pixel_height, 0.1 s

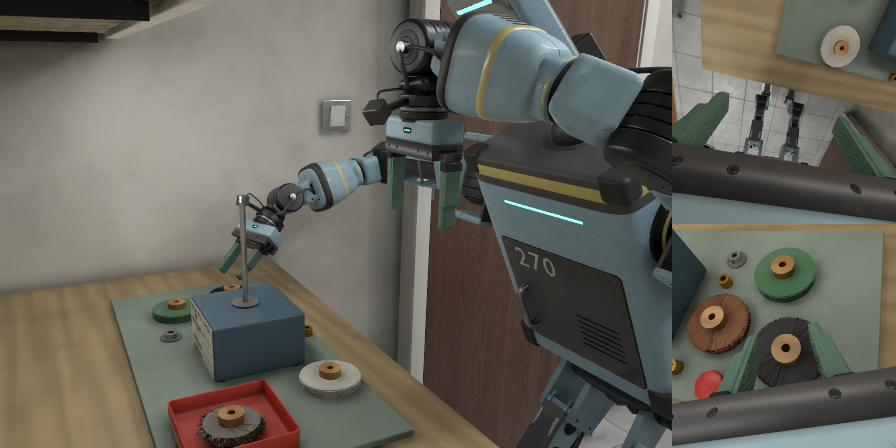R -224 429 1241, -52 64 -56, -74 -1 67, 50. L 114 181 780, 0 100 0, -44 0 90, 110. Base. Camera 507, 0 25 97, 100 -1 0

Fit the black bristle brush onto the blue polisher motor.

R232274068 L419208325 B500500500
